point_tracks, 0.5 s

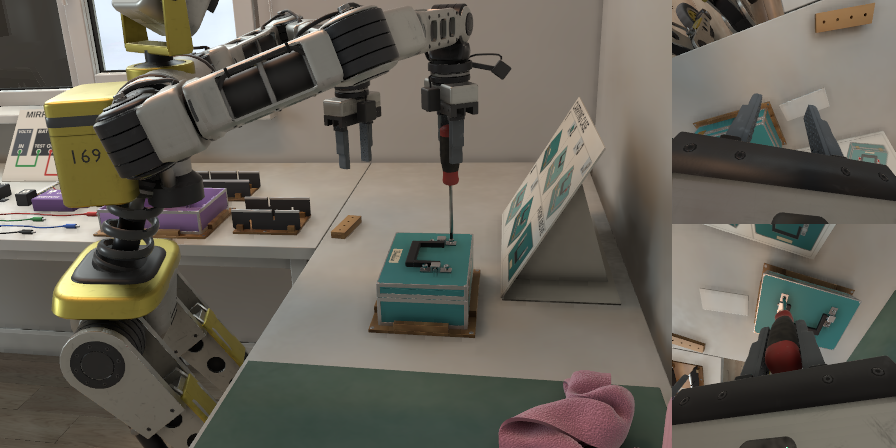R 192 -118 1181, 7 94 35, 27 32 -91, 29. L 37 -125 1355, 6 94 35, 68 -30 67, 52. Base. Camera 552, -6 -94 -34
0: (449.1, 80.1, 1.140)
1: (444.0, 149.1, 1.203)
2: (456.2, 155.8, 1.159)
10: (351.0, 95.0, 1.314)
11: (366.8, 153.3, 1.380)
12: (341.9, 162.0, 1.331)
base: (0.000, 0.000, 0.000)

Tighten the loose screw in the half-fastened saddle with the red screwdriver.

0: (448.2, 81.4, 1.141)
1: (454.1, 152.3, 1.187)
2: (445.7, 154.9, 1.176)
10: (351.2, 95.1, 1.314)
11: (366.9, 153.3, 1.380)
12: (342.0, 162.1, 1.331)
